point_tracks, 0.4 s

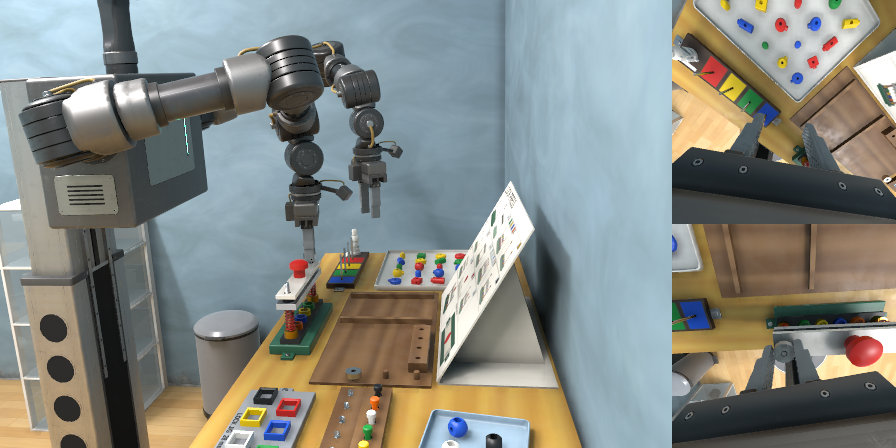R -56 64 1359, 5 97 23, -1 23 -97, 27. L 82 -33 1514, 6 97 23, 33 20 -92, 54. Base. Camera 502, -6 -97 -23
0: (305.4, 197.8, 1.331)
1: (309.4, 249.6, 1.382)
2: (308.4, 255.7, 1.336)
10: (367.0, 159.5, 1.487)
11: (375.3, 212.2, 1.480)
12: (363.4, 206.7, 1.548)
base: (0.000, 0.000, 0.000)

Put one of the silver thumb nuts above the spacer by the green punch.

0: (305.5, 199.3, 1.331)
1: (309.7, 250.5, 1.386)
2: (308.5, 257.9, 1.331)
